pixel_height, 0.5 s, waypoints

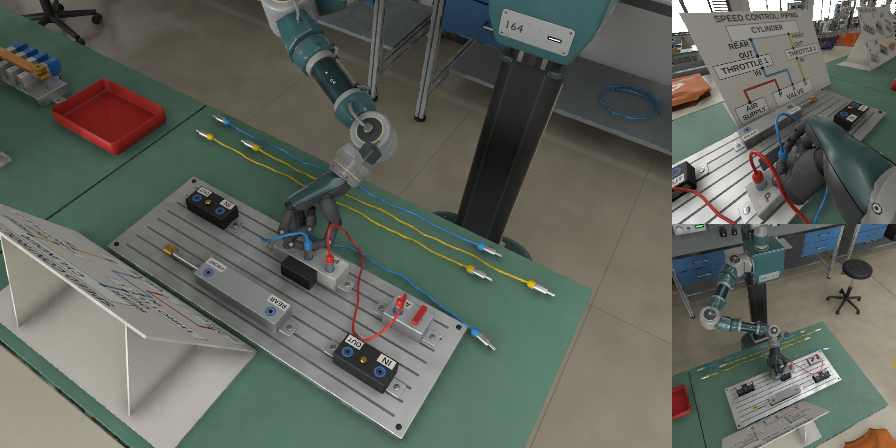R -26 722 573, -3 75 -66, -100 -5 -1, 2, tips 19 34 106, 19 58 108, 7 45 63, -10 43 56, -22 42 51. Base. Camera 782, 2 75 66, 100 -3 0

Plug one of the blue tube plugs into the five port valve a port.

R307258036501500504498t502525483i505476482m500500499r500500500l501499500
